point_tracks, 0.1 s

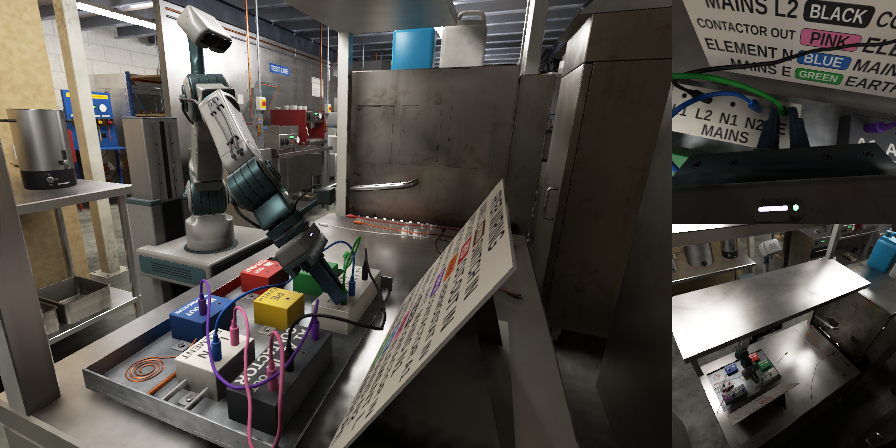R 4 115 604, 59 80 12, -15 26 -96, 11. Base. Camera 356, 1 -96 -28
0: (293.6, 235.1, 0.589)
1: (338.5, 288.2, 0.619)
2: (335.9, 296.3, 0.589)
base: (0.000, 0.000, 0.000)

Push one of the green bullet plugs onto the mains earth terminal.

0: (294.7, 240.9, 0.591)
1: (337.9, 295.4, 0.617)
2: (336.2, 300.9, 0.598)
